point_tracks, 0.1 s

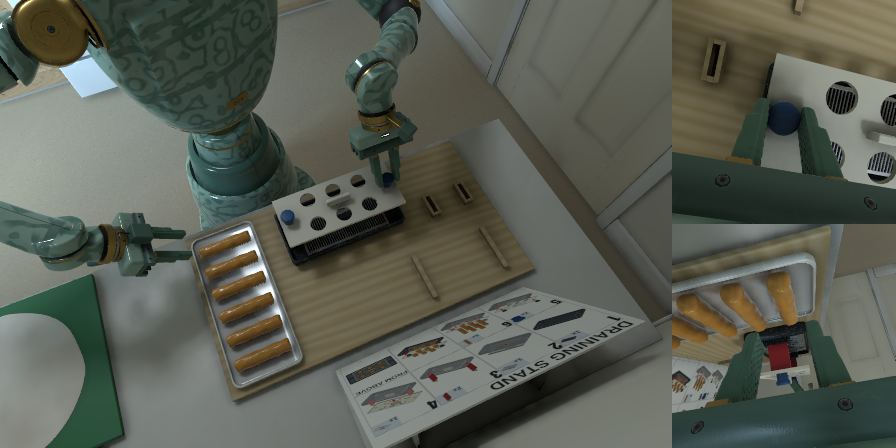R -305 41 899, 68 5 73, -40 -82 42, 39. L 104 -95 923, 20 77 61, -92 37 -16, 26. Base. Camera 912, -3 -45 -89
0: (117.9, 243.0, 0.811)
1: (184.2, 256.6, 0.887)
2: (176.6, 231.8, 0.912)
10: (377.7, 122.9, 0.850)
11: (376.0, 180.3, 0.920)
12: (396.6, 172.3, 0.927)
base: (0.000, 0.000, 0.000)

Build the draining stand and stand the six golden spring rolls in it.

0: (117.9, 243.2, 0.811)
1: (184.3, 256.7, 0.887)
2: (176.7, 231.9, 0.912)
10: (377.7, 123.1, 0.850)
11: (372.0, 182.1, 0.918)
12: (400.6, 171.0, 0.929)
